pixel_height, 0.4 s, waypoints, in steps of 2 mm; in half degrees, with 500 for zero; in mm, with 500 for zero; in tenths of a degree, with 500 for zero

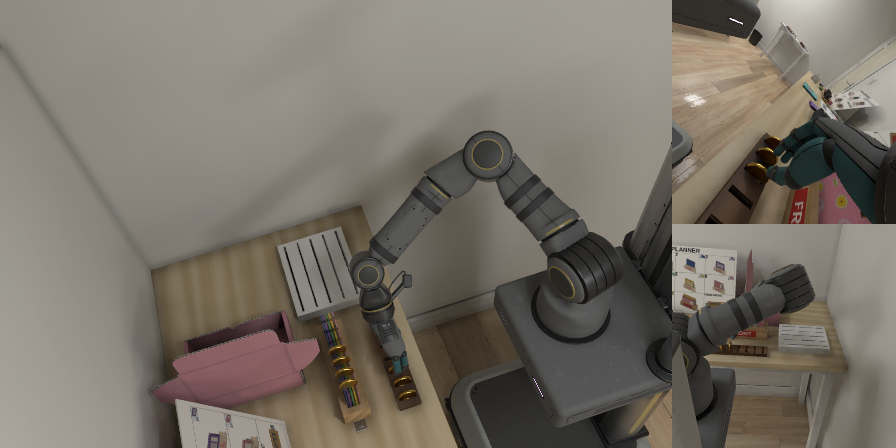R -30 1324 575, 2 100 -6, 28 -7 -96, 15, tips 13 26 104, 18 53 105, 4 54 106. Base. Camera 2195, -10 82 57, 99 12 0

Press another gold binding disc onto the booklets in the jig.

R397364423500500500499t500502500i500499500m500498500 B500500500
